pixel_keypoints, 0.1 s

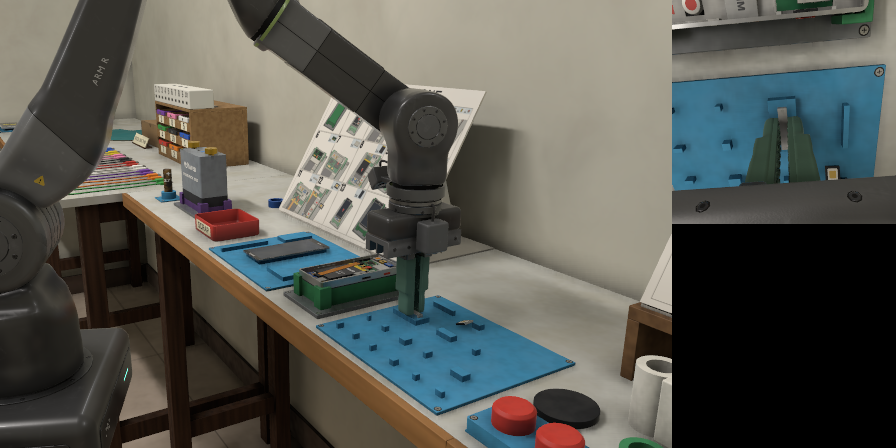R 94 98 817, -1 96 27, 85 -13 50, 6. Camera 333, 0 -96 -27

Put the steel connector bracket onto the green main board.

R577471499565613497584606500
